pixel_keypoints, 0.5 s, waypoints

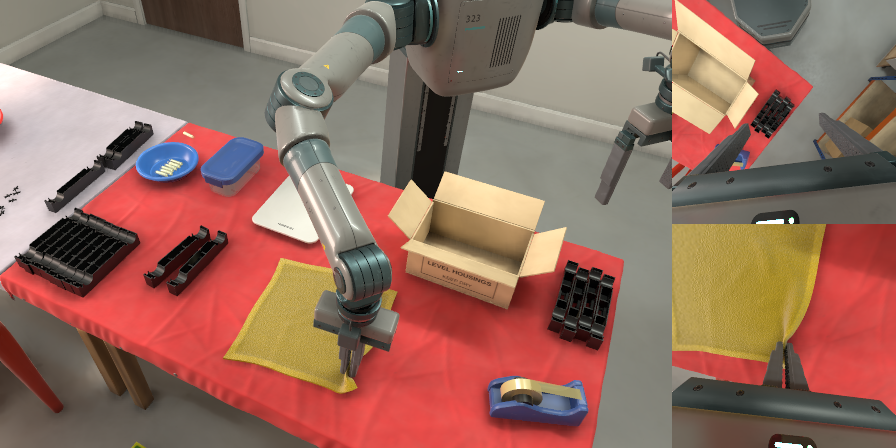R 25 254 992, -5 71 70, 94 27 -20, 5. L 530 -64 981, 0 72 70, 95 -22 23, 128. Camera 898, 0 -72 -69

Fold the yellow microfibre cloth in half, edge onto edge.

R452589474459656472474661466 L824359501830431500762456500
